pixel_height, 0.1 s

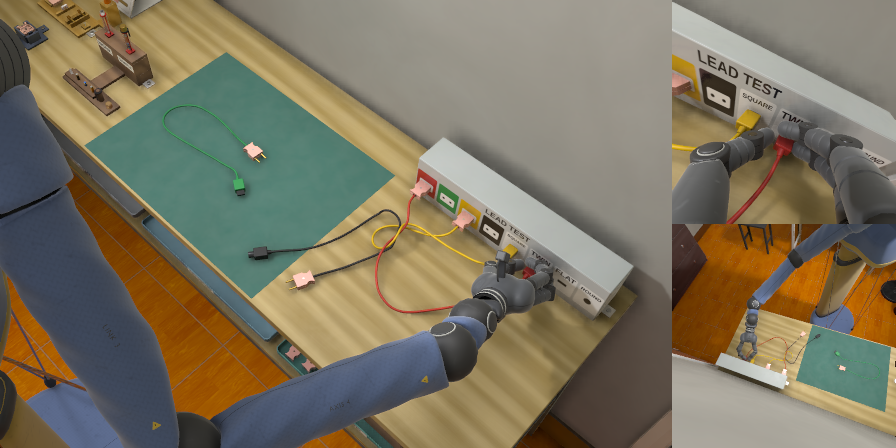R 372 1201 712, 56 49 67, 83 -30 -47, 13, tips 0 -24 177, 15 1 169, -15 22 176. Base. Camera 1261, 0 83 56, 100 0 0

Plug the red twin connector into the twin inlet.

R524273059500500500501t500500500i500500500m500499500 B500500500
